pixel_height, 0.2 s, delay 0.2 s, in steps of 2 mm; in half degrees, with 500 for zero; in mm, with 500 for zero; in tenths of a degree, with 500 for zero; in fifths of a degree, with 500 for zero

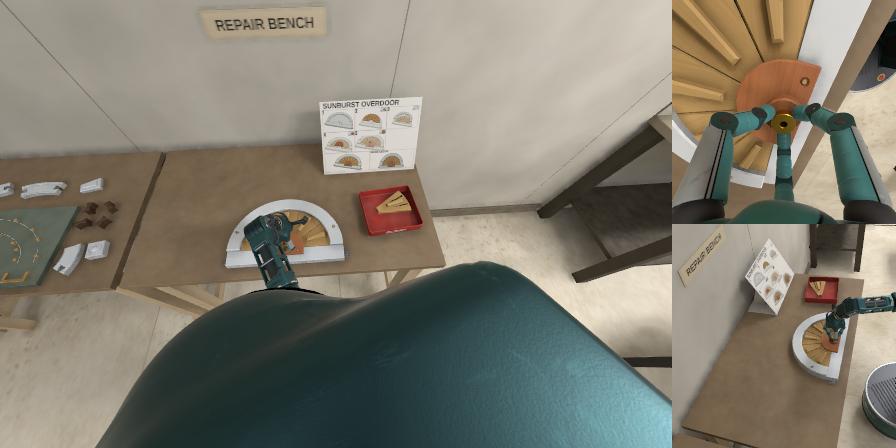R -189 812 378, 0 100 0, -21 0 -98, 27, tips 0 -21 153, 18 10 153, -20 11 153. Base. Head -37 60. Camera 1720, 0 87 49, 100 0 0

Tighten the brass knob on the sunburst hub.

R283243453500597501509t500542470i456474456m545474456 B500500500
